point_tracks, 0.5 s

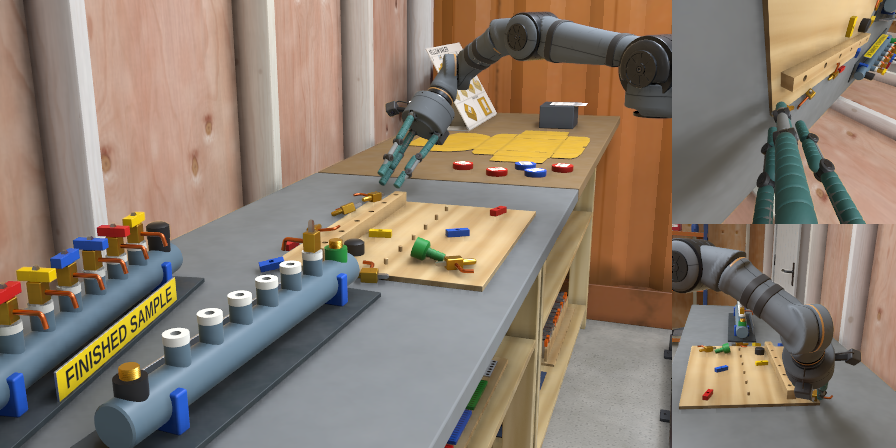R 112 -99 1638, -52 80 -29, 33 -13 -94, 33. Base. Camera 397, -2 -96 -27
0: (416.2, 131.9, 1.674)
1: (383.4, 178.1, 1.663)
2: (393.3, 173.2, 1.613)
base: (0.000, 0.000, 0.000)

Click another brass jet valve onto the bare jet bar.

0: (407.1, 136.3, 1.663)
1: (374.9, 183.4, 1.652)
2: (385.0, 178.8, 1.603)
